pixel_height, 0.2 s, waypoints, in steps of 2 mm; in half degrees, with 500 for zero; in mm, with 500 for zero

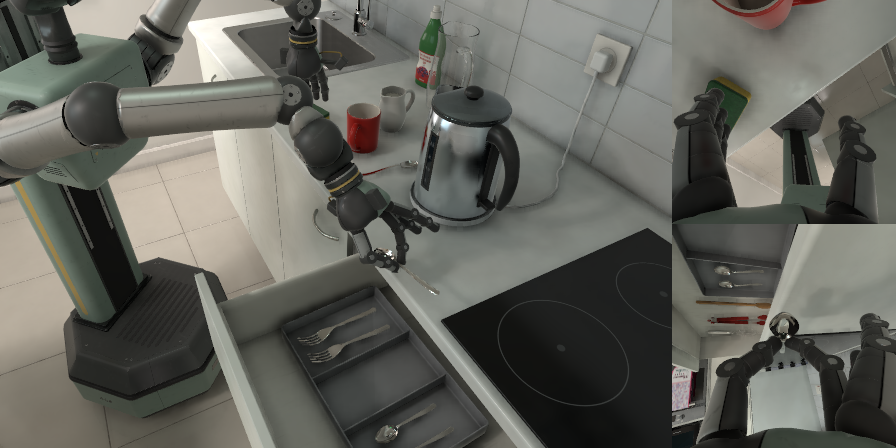R 105 583 575, 55 76 -34, 65 -14 75, 1, tips 0 -11 145, 23 88 140, 0 8 146, -23 88 140. L -66 540 1025, 0 100 0, -31 0 -95, 126, tips 0 76 145, 23 -74 147, 0 -74 147, -23 -74 147. Camera 1540, 0 66 75, 100 -1 0

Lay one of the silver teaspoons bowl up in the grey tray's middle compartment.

R381267479498480508499t500503499i500499500m500495498r500499500 L305106500
